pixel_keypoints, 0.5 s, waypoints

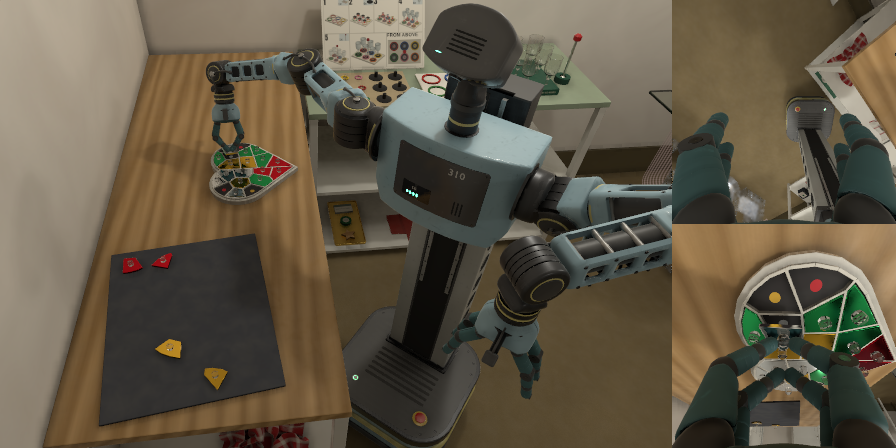R -327 -237 1560, 3 92 38, 98 -9 15, 10, tips 19 -13 131, 19 12 131, -19 7 128, -19 -6 129. L 247 217 808, -4 71 70, -82 -42 38, 112, tips 19 66 131, 19 -66 131, -19 -66 131, -19 66 131. Base. Camera 995, 4 -72 -70

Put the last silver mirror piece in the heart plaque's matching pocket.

R389329504391387504397387503t500506498i499491496m500498499r500502499 L674635500615671500692735500 B500500499
